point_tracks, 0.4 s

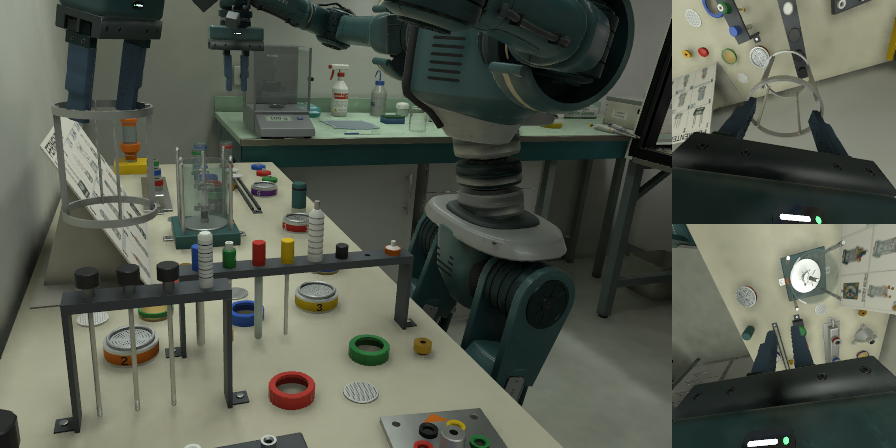R -215 -299 1236, -4 95 32, -94 7 -32, 20. L -243 -125 601, -25 91 34, -22 29 -93, 74. Base. Camera 449, 5 -95 -32
0: (234.6, 25.5, 1.198)
1: (244.8, 84.4, 1.243)
2: (226.0, 84.2, 1.230)
10: (116.5, -16.4, 0.559)
11: (74.7, 108.7, 0.557)
12: (128.2, 99.5, 0.644)
base: (0.000, 0.000, 0.000)

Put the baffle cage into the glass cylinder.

0: (234.8, 25.6, 1.198)
1: (244.9, 84.4, 1.243)
2: (226.2, 84.2, 1.230)
10: (116.7, -17.0, 0.559)
11: (73.0, 108.4, 0.554)
12: (129.6, 98.9, 0.647)
base: (0.000, -0.018, 0.000)
